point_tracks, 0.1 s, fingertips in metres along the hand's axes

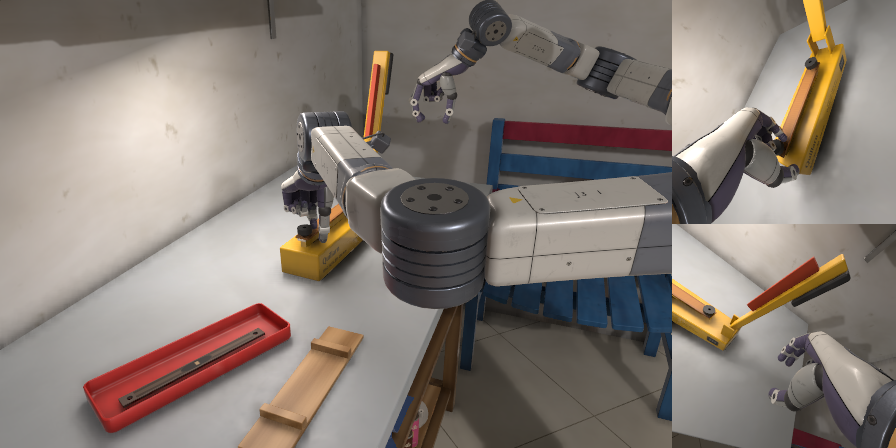R 220 -243 1123, 3 91 41, -88 -17 44, 44, tips 15 17 125, 24 76 125, 6 76 125, -10 40 66, -22 39 60. L -33 7 900, 3 91 41, 35 37 -86, 26, tips 15 -17 124, 16 -72 125, 6 -43 74, -10 -40 66, -21 -40 59. Base. Camera 475, -3 -91 -41
0: (434.9, 60.2, 1.073)
1: (446.1, 116.7, 1.109)
2: (418.7, 114.6, 1.137)
3 thumb: (0.015, 0.017, 0.125)
4 index: (0.024, 0.076, 0.125)
5 middle: (0.006, 0.076, 0.125)
6 ring: (-0.010, 0.040, 0.066)
7 little: (-0.022, 0.039, 0.060)
10: (313.2, 163.4, 0.851)
11: (320.7, 231.9, 0.880)
12: (312.7, 222.2, 0.920)
13 thumb: (0.015, -0.017, 0.124)
14 index: (0.016, -0.072, 0.125)
15 middle: (0.006, -0.043, 0.074)
16 ring: (-0.010, -0.040, 0.066)
17 little: (-0.021, -0.040, 0.059)
base: (0.000, 0.000, 0.000)

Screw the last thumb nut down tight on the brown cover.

0: (434.9, 60.3, 1.074)
1: (446.2, 116.8, 1.109)
2: (418.6, 114.7, 1.138)
5 middle: (0.006, 0.077, 0.125)
6 ring: (-0.010, 0.041, 0.066)
7 little: (-0.021, 0.039, 0.060)
10: (301.5, 158.8, 0.857)
11: (309.6, 227.1, 0.886)
12: (301.8, 217.5, 0.926)
14 index: (0.015, -0.076, 0.126)
15 middle: (0.006, -0.044, 0.074)
